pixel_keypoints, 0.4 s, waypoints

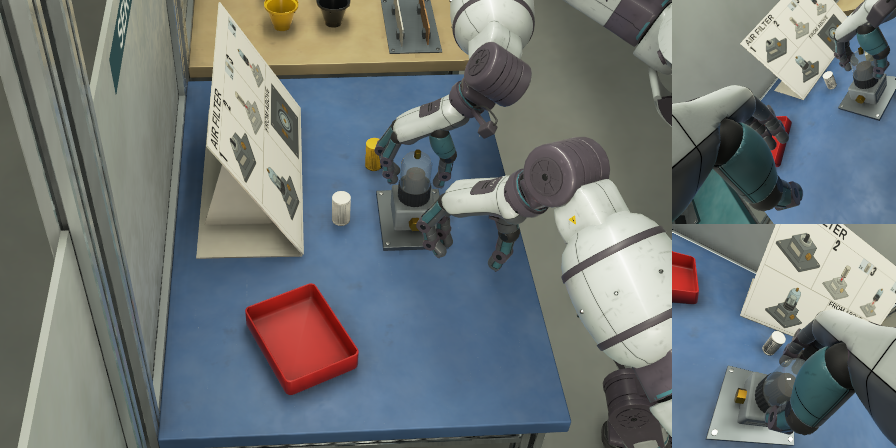R 142 -87 1714, -1 72 70, -98 -16 15, 61, tips 21 17 153, 30 99 155, 5 99 155. L 198 38 1427, -1 71 71, 88 33 -33, 60, tips 21 -17 153, 30 -98 155, 6 -98 154. Camera 2126, 1 -70 -71

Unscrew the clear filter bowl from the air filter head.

R581347500586444490567405511t500500500i500500500m500500500 L641449500658552500605522501t499500500i500500500m500500500
